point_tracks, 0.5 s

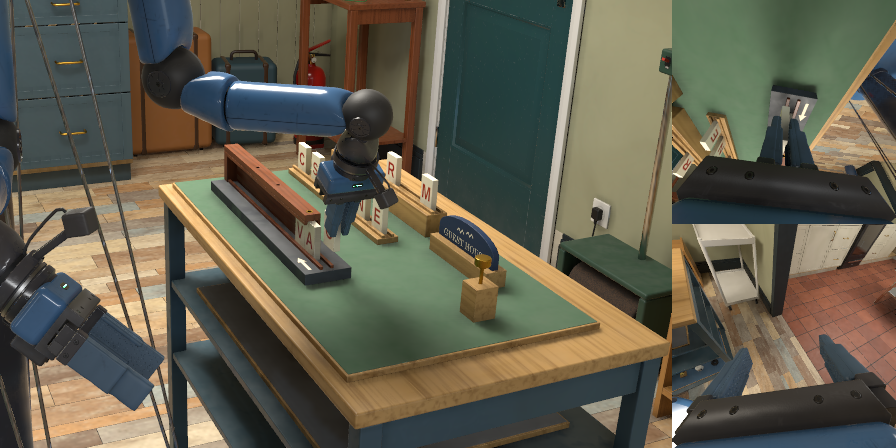R -185 144 942, 78 61 13, 8 11 -99, 94. L 2 2 1603, -20 73 66, -90 13 -41, 11. Base. Camera 720, 4 -92 -38
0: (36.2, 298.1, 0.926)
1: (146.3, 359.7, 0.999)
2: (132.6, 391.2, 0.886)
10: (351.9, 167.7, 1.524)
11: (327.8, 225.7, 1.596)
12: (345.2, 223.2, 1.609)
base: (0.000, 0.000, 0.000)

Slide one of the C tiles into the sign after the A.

0: (36.2, 297.8, 0.926)
1: (146.3, 359.4, 0.999)
2: (132.6, 390.8, 0.886)
10: (344.2, 176.2, 1.524)
11: (323.3, 233.6, 1.598)
12: (334.5, 232.0, 1.606)
